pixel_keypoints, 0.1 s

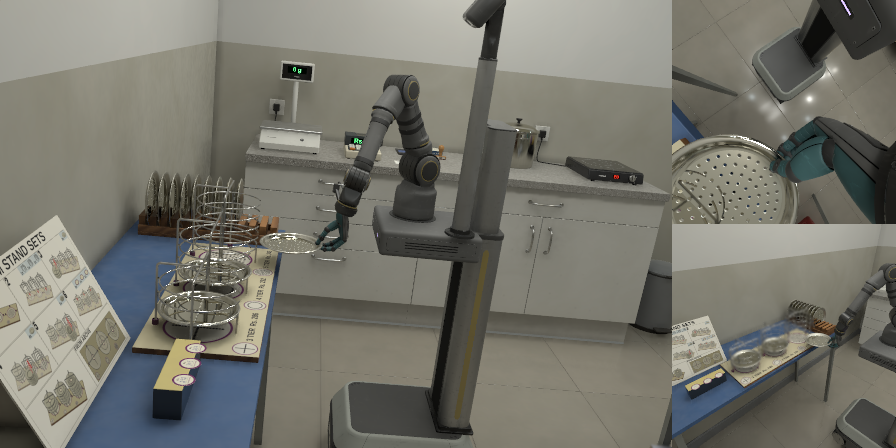R -45 57 1926, -84 54 5, 52 79 32, 0, tips 13 34 104, 17 45 105, 4 45 105. Base. Camera 1511, 10 -95 -29

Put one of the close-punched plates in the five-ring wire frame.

R497492499460521499464529499t501517493i500491496m500495498 B500500500
